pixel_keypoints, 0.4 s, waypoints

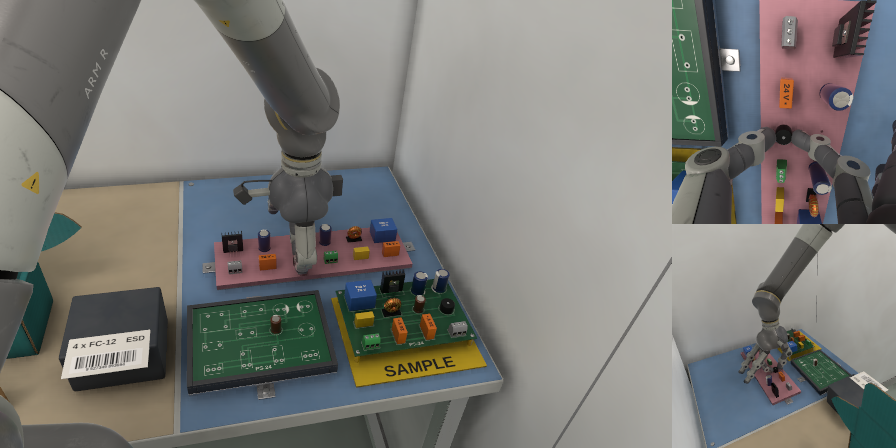R -62 51 886, -6 78 62, -21 -62 76, 17, tips 0 -22 176, 30 122 159, 0 19 178, -30 122 159. Base. Camera 633, 6 -78 -63

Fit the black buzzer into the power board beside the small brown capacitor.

R464445481464539489463525477t500509497i500487510m500485494r500487510 B500500500
